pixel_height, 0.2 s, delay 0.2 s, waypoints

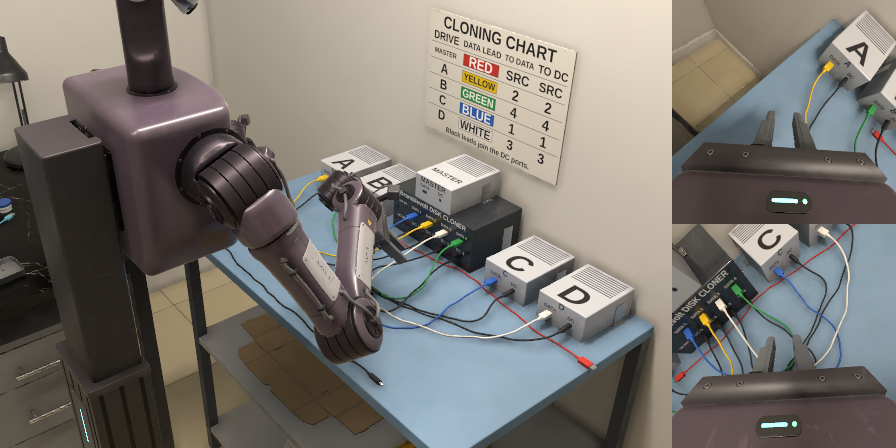R 123 872 1333, 60 78 15, 3 16 -99, 25. L -193 902 1738, 29 78 55, 95 -17 -25, 25. Base. Camera 995, -1 52 86, 100 1 0

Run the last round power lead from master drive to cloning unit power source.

R392269116507522501500 L247183089496476494500 B501500500
